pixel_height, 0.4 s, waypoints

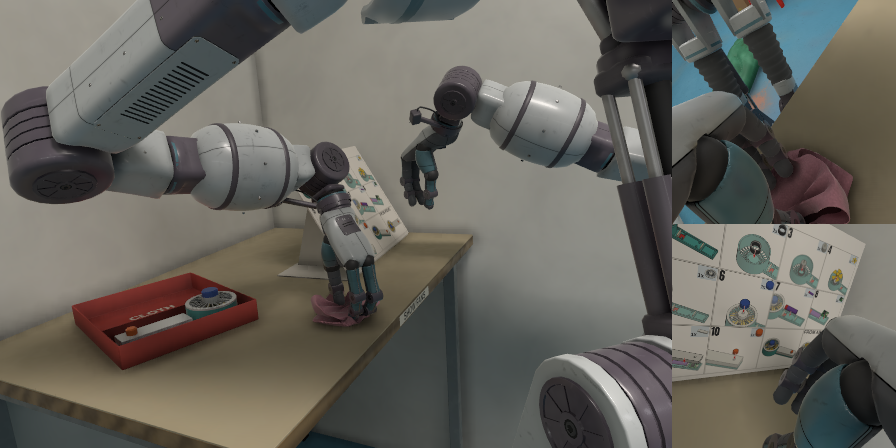R 176 198 1111, 0 100 1, -38 -1 92, 32, tips 22 32 153, 30 84 155, 6 84 154. L -7 333 857, -7 99 13, -54 -14 83, 35, tips 21 -31 153, 30 -88 154, 6 -85 155. Base. Camera 358, -2 21 98, 100 8 0

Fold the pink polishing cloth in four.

R421198159499499500500t500500500i500500500m500500500 L345302023495500497511t500507500i500493501m500494500 B501500500
